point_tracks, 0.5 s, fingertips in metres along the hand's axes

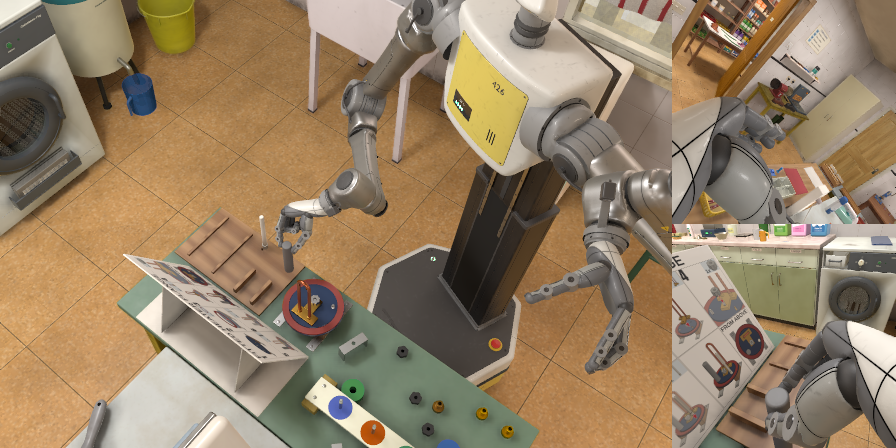R -120 53 1640, -30 88 37, -87 -41 26, 9, tips 16 32 134, 17 68 135, 7 47 69, -11 45 61. L 323 147 930, -81 57 -14, -57 -72 40, 104, tips 9 10 133, 25 -112 135, 6 -113 135, -11 -113 131. Base. Camera 2363, 3 -55 -83
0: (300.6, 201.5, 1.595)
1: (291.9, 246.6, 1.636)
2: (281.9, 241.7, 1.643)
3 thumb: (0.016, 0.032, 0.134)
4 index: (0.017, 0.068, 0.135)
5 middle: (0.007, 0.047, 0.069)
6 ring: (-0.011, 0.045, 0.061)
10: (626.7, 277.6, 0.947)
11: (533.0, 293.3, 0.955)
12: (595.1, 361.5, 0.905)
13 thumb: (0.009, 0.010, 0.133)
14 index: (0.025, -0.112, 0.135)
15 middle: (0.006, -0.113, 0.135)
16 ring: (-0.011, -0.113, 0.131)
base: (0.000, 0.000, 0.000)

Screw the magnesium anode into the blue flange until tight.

0: (308.0, 201.4, 1.564)
1: (310.3, 248.3, 1.605)
2: (302.1, 247.8, 1.605)
3 thumb: (0.016, 0.046, 0.130)
4 index: (0.019, 0.054, 0.131)
5 middle: (0.007, 0.048, 0.068)
6 ring: (-0.011, 0.047, 0.060)
10: (626.8, 277.4, 0.947)
11: (533.1, 293.1, 0.955)
12: (595.1, 361.3, 0.905)
